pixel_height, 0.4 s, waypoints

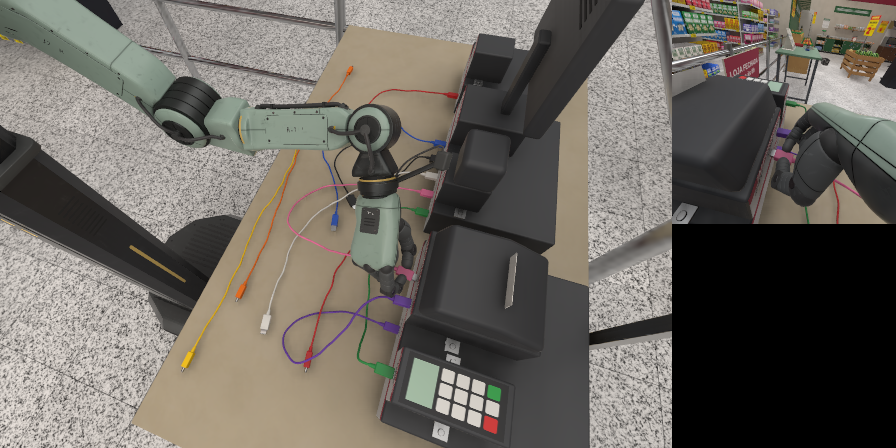R 98 553 182, 41 88 -22, -45 -2 -90, 4, tips 23 40 128, 24 70 131, 8 54 75, -14 52 67. Base. Camera 679, -4 89 46, 100 5 0

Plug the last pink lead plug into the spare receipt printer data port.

R407276126500501500496t504520489i504480488m500500499r500500500 B500500500
